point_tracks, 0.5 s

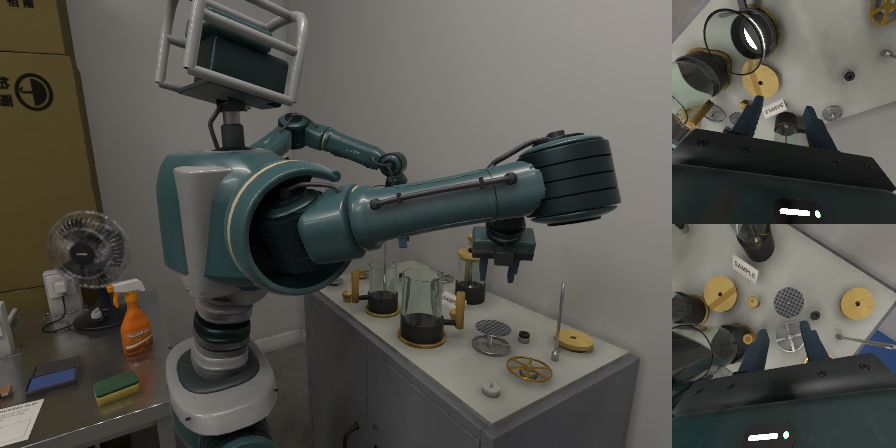R 343 109 843, 15 74 65, 96 3 -26, 44. L 186 44 1078, 17 97 19, 26 -23 94, 56. Base. Camera 487, -2 -97 -23
0: (502.7, 233.3, 0.765)
1: (479.8, 273.1, 0.852)
2: (511.8, 275.1, 0.835)
10: (397.0, 196.1, 1.055)
11: (404.5, 235.6, 1.113)
12: (401.8, 243.0, 1.042)
base: (0.000, 0.000, 0.000)

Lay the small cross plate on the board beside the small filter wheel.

0: (501.1, 228.8, 0.850)
1: (467.0, 276.0, 0.908)
2: (526.2, 279.5, 0.879)
10: (414.8, 206.9, 1.141)
11: (426.9, 240.5, 1.194)
12: (432.1, 245.1, 1.147)
